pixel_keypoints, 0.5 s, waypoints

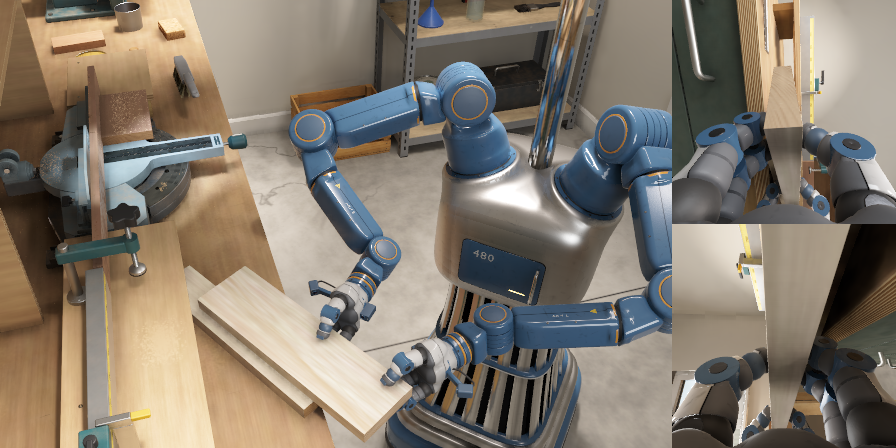R -18 202 1234, -48 61 -64, 4 74 68, 19, tips 0 -21 115, 15 21 116, -16 21 116. L 96 269 1156, -85 38 -37, -5 -75 -65, 19, tips 0 23 115, 15 -19 117, -16 -18 117. Camera 1808, 0 -77 -64

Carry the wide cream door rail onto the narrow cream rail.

R518605503487665507488677499t500516490i502485491m499485492 L610697504554738509554751500t500480487i502516491m500515491
